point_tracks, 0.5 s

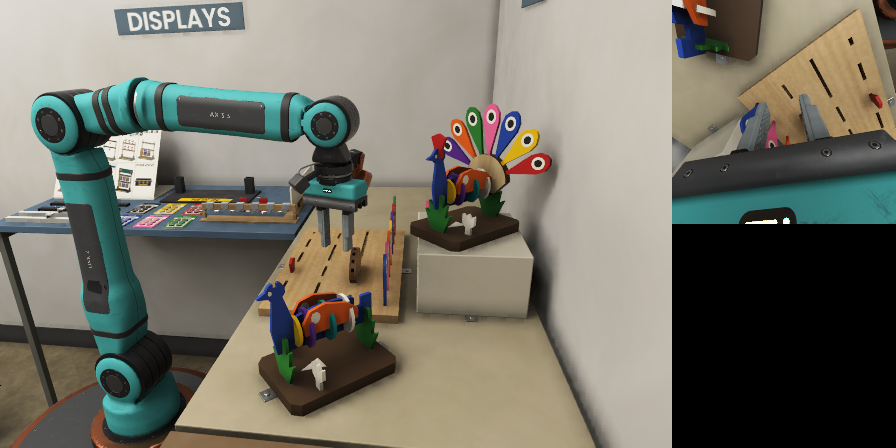R 1 34 890, 4 94 34, -85 -15 50, 37. Camera 1351, -4 -94 -35
0: (333.1, 179.2, 0.849)
1: (348.8, 243.4, 0.876)
2: (322.8, 238.4, 0.904)

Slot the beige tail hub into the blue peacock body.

0: (350.8, 180.2, 0.974)
1: (365.3, 234.7, 1.010)
2: (339.1, 233.5, 1.022)
